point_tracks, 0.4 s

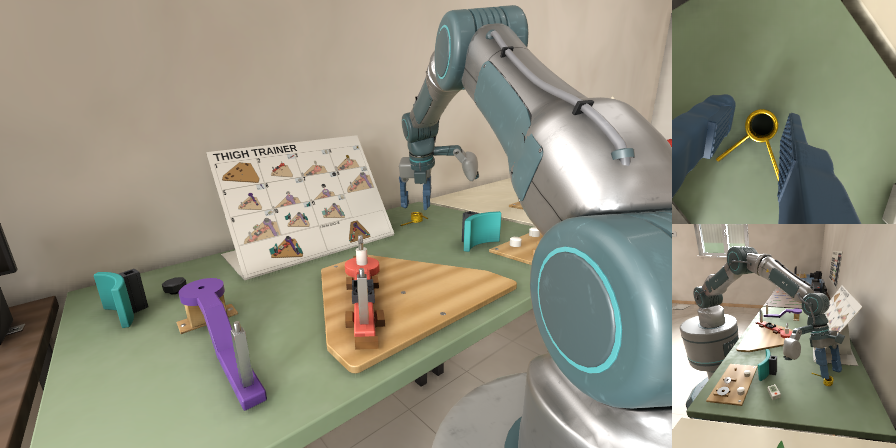R 261 -60 1033, 20 77 61, 94 4 -35, 45. Base. Camera 321, -7 -95 -29
0: (421.0, 167.8, 0.960)
1: (411.7, 202.6, 1.044)
2: (434.3, 202.9, 1.022)
base: (0.000, 0.000, 0.000)

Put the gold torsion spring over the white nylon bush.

0: (421.0, 178.9, 0.969)
1: (412.2, 212.6, 1.053)
2: (433.8, 213.2, 1.031)
